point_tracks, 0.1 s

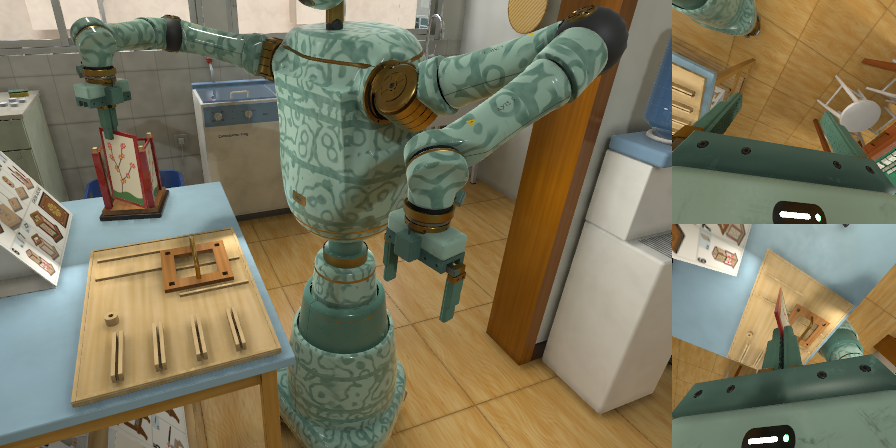R -536 -215 1094, -5 88 47, 45 -40 80, 3. L 124 103 703, -3 87 49, 60 41 -69, 110. Base. Camera 717, 2 -88 -48
0: (100.5, 80.9, 1.037)
1: (106.2, 133.8, 1.085)
2: (114.2, 131.5, 1.103)
10: (425.9, 222.0, 0.645)
11: (448.6, 313.4, 0.659)
12: (387.3, 270.2, 0.748)
base: (0.000, 0.000, 0.000)

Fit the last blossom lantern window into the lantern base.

0: (96.7, 68.8, 1.074)
1: (103.5, 120.3, 1.123)
2: (109.6, 118.3, 1.140)
10: (426.0, 222.2, 0.645)
11: (448.8, 313.6, 0.658)
12: (387.4, 270.4, 0.748)
